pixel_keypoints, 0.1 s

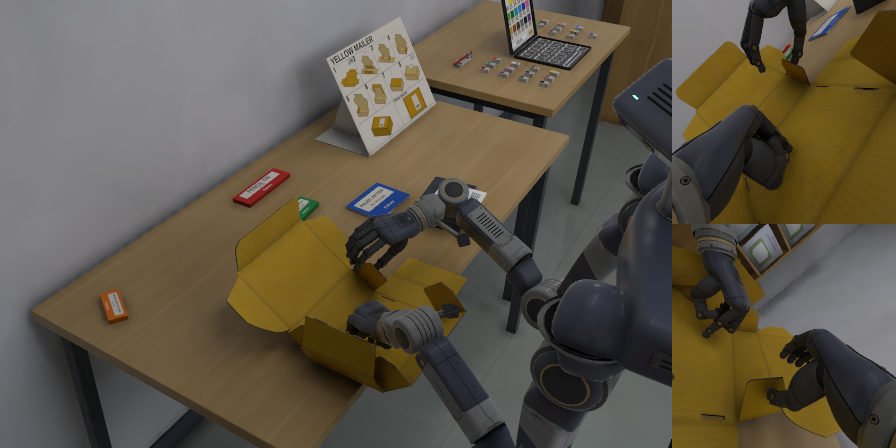R 64 86 1550, -61 73 30, -59 -17 -79, 51, tips 16 14 125, 21 80 125, 4 80 125, -12 80 122, -28 83 109. L 70 232 1476, -14 66 74, 47 70 -54, 0, tips 21 -44 80, 17 -48 124, 6 -44 75, -10 -40 66, -22 -39 59. Base. Camera 1040, 1 -82 -57

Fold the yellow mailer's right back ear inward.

R557508494530572493512567496t501502500i500500500m500500500r500499500l500500500 L544624505536682503531670504t500500500i498493502m500501500r500500500l500500500 B500500500
